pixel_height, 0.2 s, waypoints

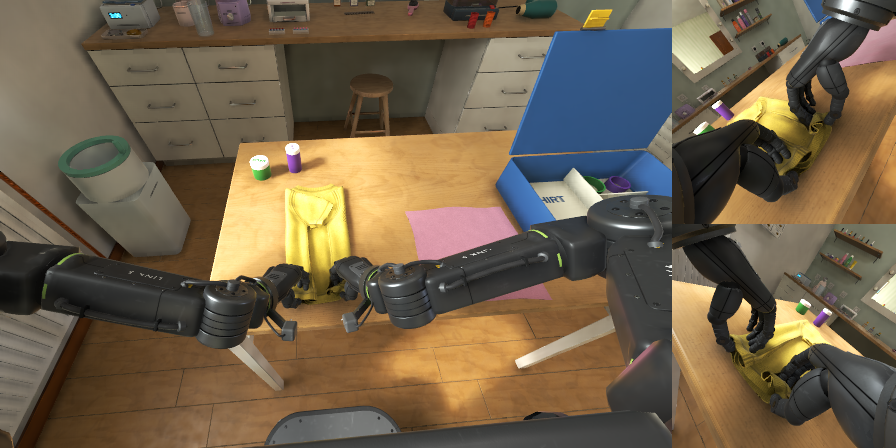R 10 527 248, -20 98 2, -44 -11 89, 17, tips 14 29 102, 18 56 104, 4 61 104, -11 60 102, -23 60 92. L -72 528 235, 20 98 5, -29 10 -95, 19, tips 14 -27 102, 18 -58 104, 3 -61 104, -10 -60 102, -23 -61 92. Base. Camera 541, 0 78 62, 100 0 0

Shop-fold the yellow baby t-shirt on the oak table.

R339288013499500500483t501512496i500492498m500495499r500495500l500496500 L299293012500500500481t501487496i499507499m500506499r500504500l500502500 B500500500
